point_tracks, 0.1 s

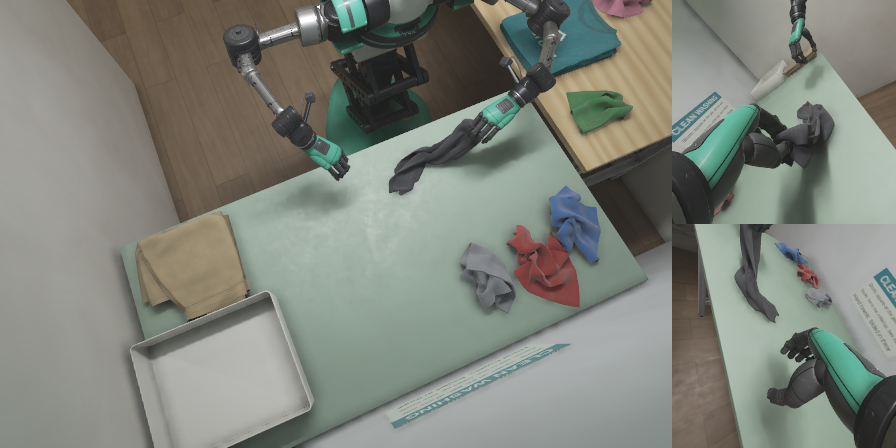R -16 -181 1187, 2 28 96, 93 35 -12, 60, tips 15 9 124, 21 84 126, 4 84 125, -12 85 122, -27 87 109. L 417 -276 1207, -29 47 83, 76 -42 50, 0, tips 17 -48 120, 21 -63 126, 4 -60 125, -12 -54 122, -27 -56 109. Base. Camera 1206, -2 -29 -96
0: (327.9, 143.2, 1.072)
1: (317.1, 157.8, 1.192)
2: (342.0, 166.7, 1.182)
3: (0.015, 0.009, 0.124)
4: (0.021, 0.084, 0.126)
5: (0.004, 0.084, 0.125)
6: (-0.012, 0.085, 0.122)
7: (-0.027, 0.087, 0.109)
10: (498.1, 102.8, 1.107)
11: (475.1, 130.5, 1.212)
12: (471.2, 132.5, 1.202)
13: (0.017, -0.048, 0.120)
14: (0.021, -0.063, 0.126)
15: (0.004, -0.060, 0.125)
16: (-0.012, -0.054, 0.122)
17: (-0.027, -0.056, 0.109)
base: (0.000, 0.000, 0.000)

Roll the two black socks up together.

0: (327.9, 143.1, 1.072)
1: (317.0, 157.8, 1.192)
2: (342.0, 166.7, 1.182)
5: (0.004, 0.085, 0.125)
6: (-0.012, 0.084, 0.122)
7: (-0.027, 0.086, 0.109)
10: (503.9, 104.5, 1.121)
11: (480.8, 131.7, 1.226)
12: (477.0, 133.7, 1.216)
13: (0.019, -0.068, 0.109)
14: (0.020, -0.041, 0.117)
15: (0.005, -0.052, 0.122)
16: (-0.012, -0.055, 0.122)
